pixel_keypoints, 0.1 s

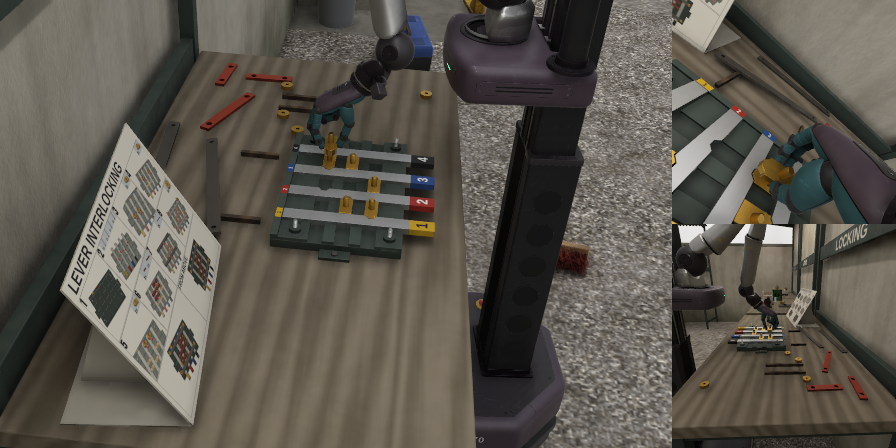R -10 -173 1663, -5 79 61, -100 -7 1, 20, tips 15 30 124, 24 65 126, 6 65 125, -10 43 56, -22 42 51. Base. Camera 951, 5 -80 -60

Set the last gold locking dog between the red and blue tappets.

R491332470495407474483406474t503529489i498484495m499486495r500500500l500500500 B500500501
